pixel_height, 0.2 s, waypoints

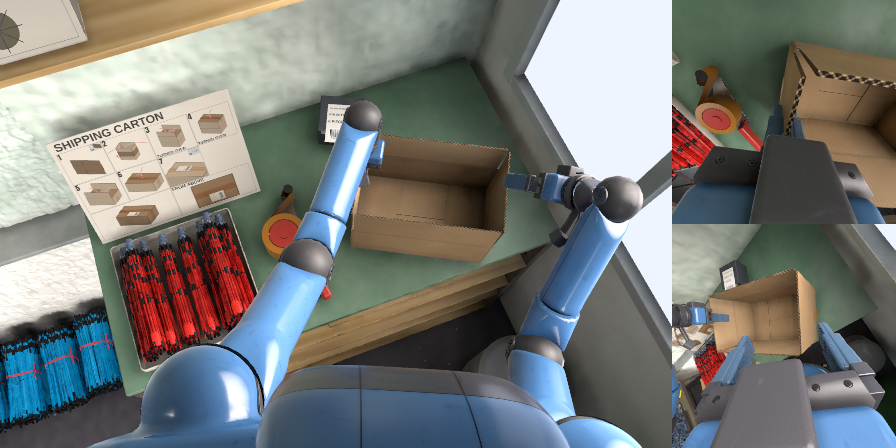R 390 1061 502, -30 82 49, 93 37 -4, 94. L 55 1236 618, 1 100 -3, 99 -1 -17, 7. Base. Camera 1416, 0 93 37, 100 0 0

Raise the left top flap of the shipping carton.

R532185354 L359172176498501500493 B500500500
